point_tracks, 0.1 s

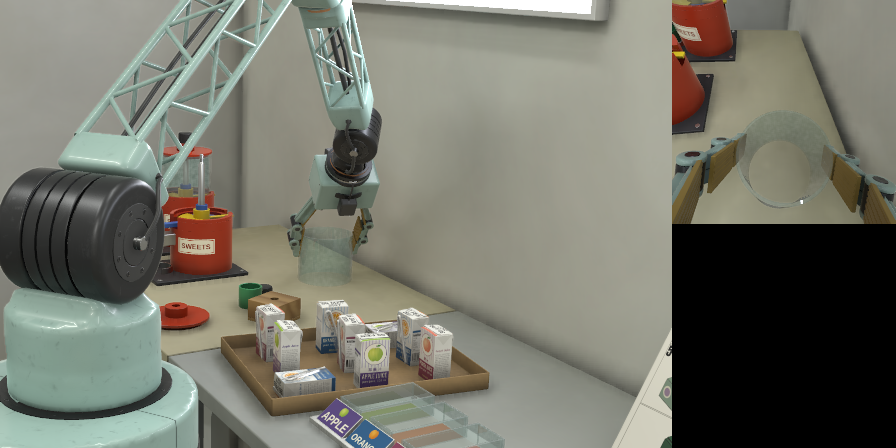R -22 43 2196, -18 62 76, 97 -3 26, 112. Base. Camera 625, 3 -97 -23
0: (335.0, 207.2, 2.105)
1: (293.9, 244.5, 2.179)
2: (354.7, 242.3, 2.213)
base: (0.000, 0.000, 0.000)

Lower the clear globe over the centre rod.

0: (334.9, 200.2, 2.102)
1: (296.0, 237.7, 2.177)
2: (352.4, 235.7, 2.209)
